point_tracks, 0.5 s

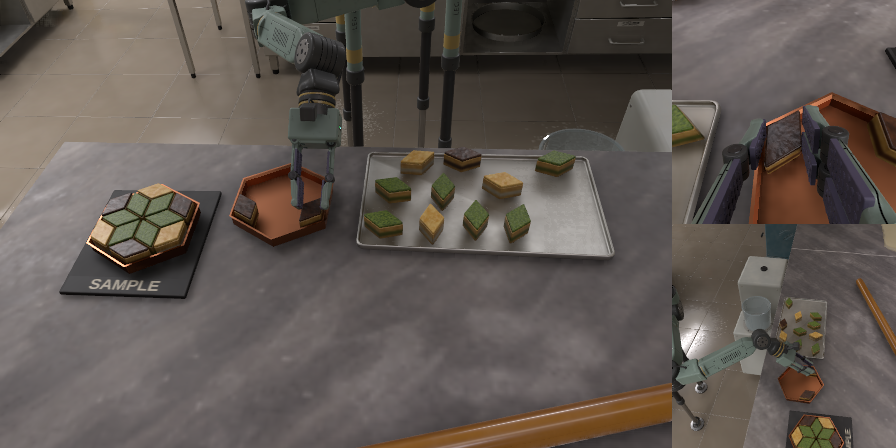R -41 -44 922, -6 99 -10, -99 -4 14, 33. Camera 1541, -7 -69 -72
0: (314.6, 126.9, 0.934)
1: (325.9, 197.3, 0.918)
2: (294.9, 196.2, 0.926)

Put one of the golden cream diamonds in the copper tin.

0: (314.6, 127.0, 0.934)
1: (328.9, 197.5, 0.918)
2: (291.9, 196.1, 0.926)
